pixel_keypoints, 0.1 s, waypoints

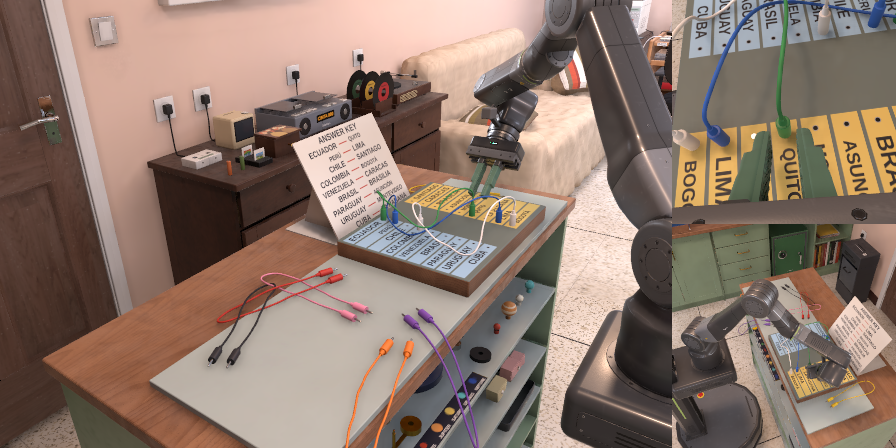R 311 -71 1223, -42 89 -18, -76 -23 61, 19. Base. Camera 562, -4 -90 -43

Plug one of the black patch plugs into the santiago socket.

R669340473653416479636410488 B500500500
